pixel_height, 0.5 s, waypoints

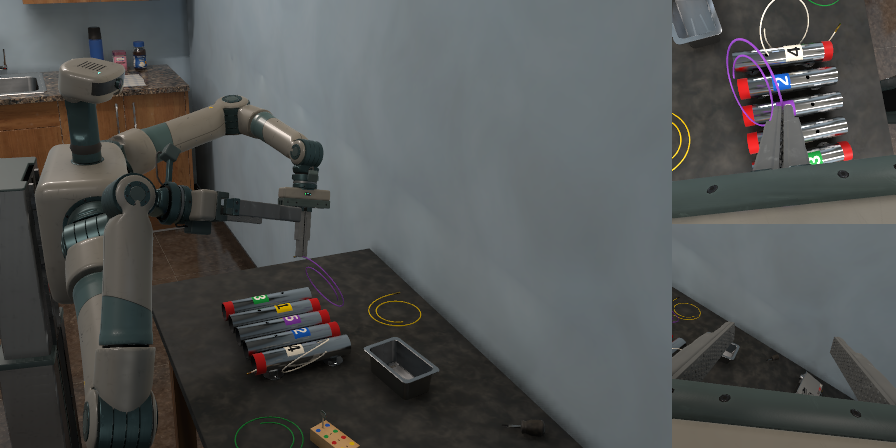R -99 510 1193, 84 29 47, 55 -36 -75, 128. L -73 841 1724, -4 91 -42, -92 -20 -35, 1. Base. Camera 1085, 1 40 92, 100 -2 0

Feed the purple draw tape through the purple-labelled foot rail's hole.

R273215575500500500500 L292263234467534506499 B500500500
